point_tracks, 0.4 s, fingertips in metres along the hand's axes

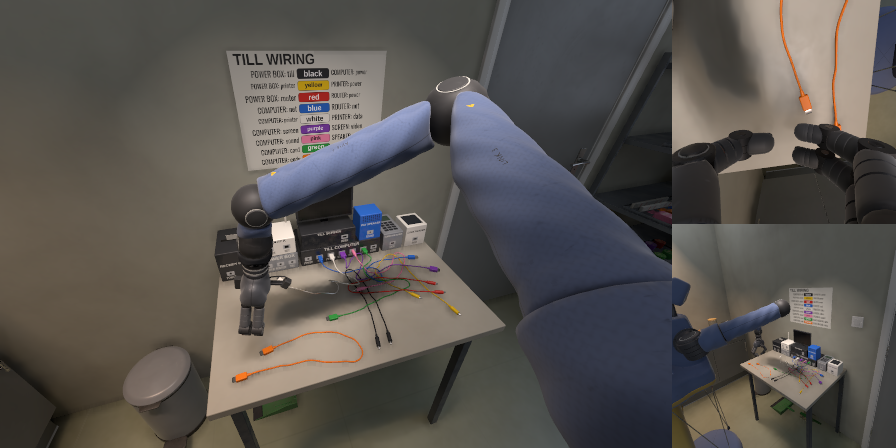R -216 262 733, -14 85 52, 5 53 -85, 21, tips 0 -23 158, 15 21 160, -15 21 160. Base. Head -17 32. Camera 1500, 0 -84 -54
0: (255.0, 287.5, 0.671)
1: (257.1, 313.2, 0.751)
2: (254.1, 325.8, 0.716)
3 thumb: (0.000, -0.023, 0.158)
4 index: (0.015, 0.021, 0.160)
5 middle: (-0.015, 0.021, 0.160)
base: (0.000, 0.000, 0.000)
head: (-0.296, 0.561)

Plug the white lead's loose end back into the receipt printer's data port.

0: (270.3, 258.8, 0.762)
1: (273.4, 282.5, 0.848)
2: (265.7, 291.5, 0.816)
4 index: (0.015, 0.022, 0.160)
